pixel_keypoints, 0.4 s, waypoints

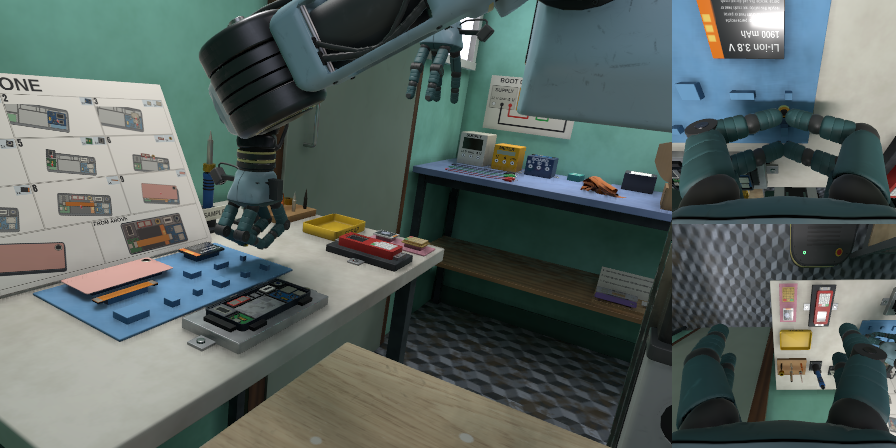R 184 -245 951, -11 96 26, -53 17 -83, 112, tips 19 -66 131, 19 66 131, -19 66 131, -19 -66 131. L -132 44 812, -7 97 24, 53 -17 83, 2, tips 19 9 109, 19 -9 109, -19 -6 108, -19 6 108. Base. Camera 1119, 11 -96 -26

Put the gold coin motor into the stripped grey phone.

R606205499608308499583303499 L427446377428567380420571383t500496498i500506496m500502498r500497498 B500500500
